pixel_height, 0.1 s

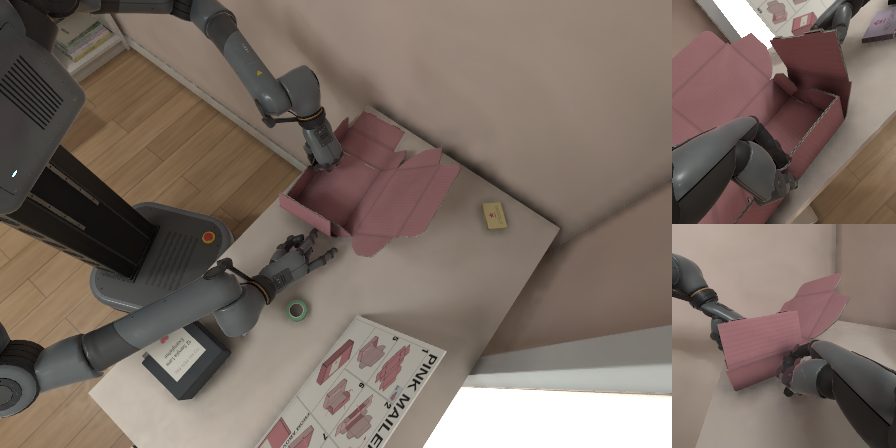R -95 847 298, -3 67 74, 96 -19 22, 0, tips 35 77 94, 29 108 121, 6 58 124, -21 140 101. L -34 840 501, -11 99 10, -65 -14 74, 0, tips 17 -29 123, 23 -44 123, 6 -41 122, -13 -48 121. Base. Camera 878, 1 92 38, 100 -1 0

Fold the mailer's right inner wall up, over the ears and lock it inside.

R290243032500500500500t500500501i500500499m500500500r500502499 L318166040500504500501t501472489i499516492m500502499r500500500 B500500500
